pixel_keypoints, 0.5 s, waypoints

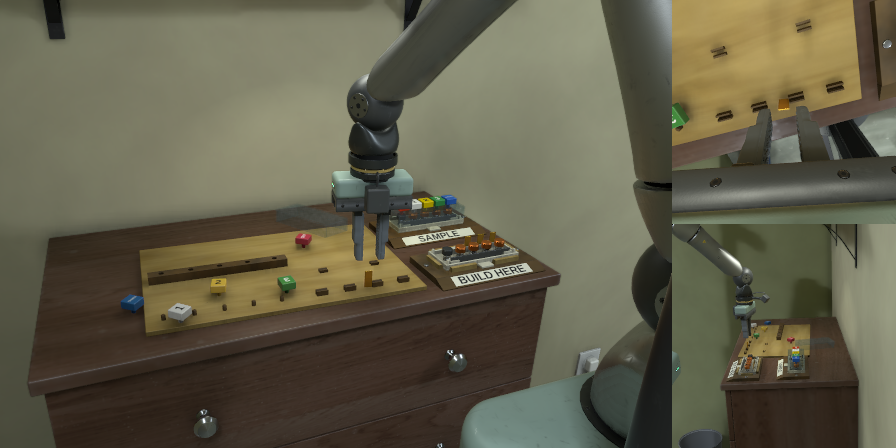R 50 40 858, -1 92 39, 99 -5 15, 22. Base. Camera 433, 2 -92 -38

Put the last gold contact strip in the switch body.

R534454514518566512545563513 B500500500
